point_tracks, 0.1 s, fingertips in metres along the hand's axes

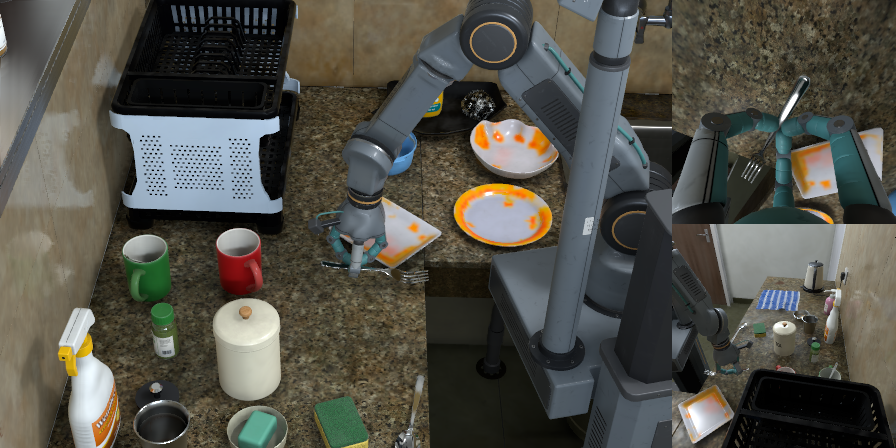R 31 76 2000, -11 78 61, 5 -61 79, 4, tips 0 -15 133, 5 3 132, -8 4 131. Camera 1402, 0 -76 -64
0: (360.8, 212.3, 1.927)
1: (352.0, 269.6, 1.991)
2: (352.4, 261.1, 2.009)
3 thumb: (0.000, -0.015, 0.133)
4 index: (0.005, 0.003, 0.132)
5 middle: (-0.008, 0.004, 0.131)

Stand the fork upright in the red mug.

0: (353.5, 186.8, 1.903)
1: (334.1, 245.1, 1.961)
2: (334.2, 238.4, 1.977)
3 thumb: (0.000, -0.012, 0.131)
4 index: (0.002, 0.001, 0.129)
5 middle: (-0.005, 0.003, 0.130)
